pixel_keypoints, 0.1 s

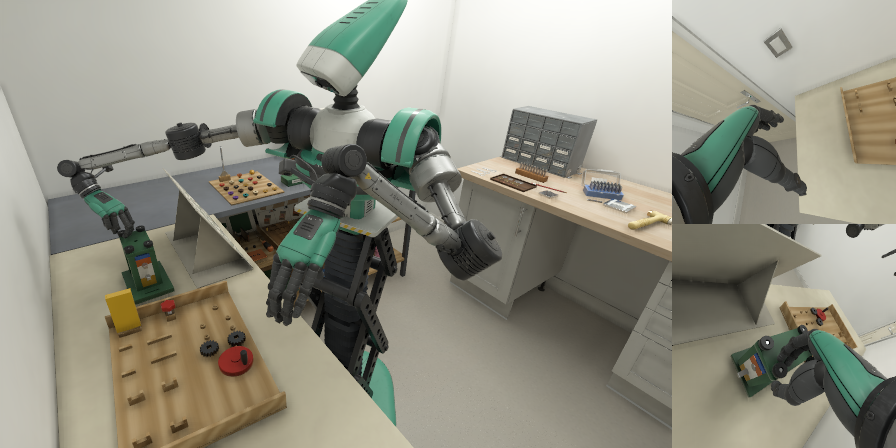R -667 23 1184, -2 88 48, 94 18 -28, 31, tips 15 23 124, 23 69 125, 6 70 125, -10 40 66, -21 39 60. L -62 110 622, -1 87 48, 55 -40 73, 96, tips 15 12 123, 21 -106 124, 4 -106 125, -13 -107 122, -28 -104 102. Base. Camera 1631, 2 -88 -48

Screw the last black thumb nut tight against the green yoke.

R275457500280507499291511502t500500500m500498500r500500500l500500500 L459503500 B500500500
